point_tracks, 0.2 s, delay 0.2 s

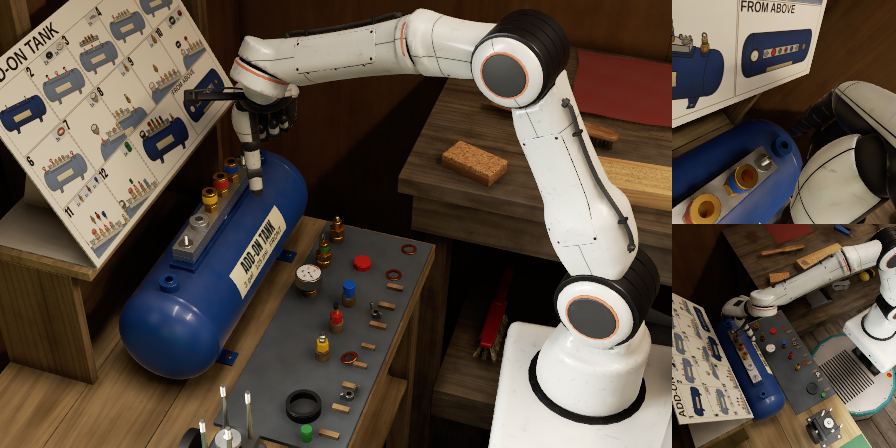R -142 -115 1770, 0 78 63, -10 -63 77, 98, tips 22 -14 176, 21 148 176, 9 62 105, -14 57 94, -30 56 85. Base. Camera 1263, 1 -78 -63
0: (250.0, 97.6, 1.694)
1: (255.0, 176.7, 1.724)
2: (252.1, 137.5, 1.816)
3: (0.022, -0.014, 0.176)
4: (0.021, 0.148, 0.176)
5: (0.009, 0.062, 0.105)
6: (-0.014, 0.057, 0.094)
7: (-0.030, 0.056, 0.085)
base: (0.000, 0.000, 0.000)

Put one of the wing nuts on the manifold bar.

0: (252.7, 98.7, 1.684)
1: (257.1, 178.6, 1.713)
2: (255.2, 138.5, 1.806)
3: (0.021, -0.015, 0.175)
4: (0.022, 0.149, 0.176)
7: (-0.030, 0.056, 0.084)
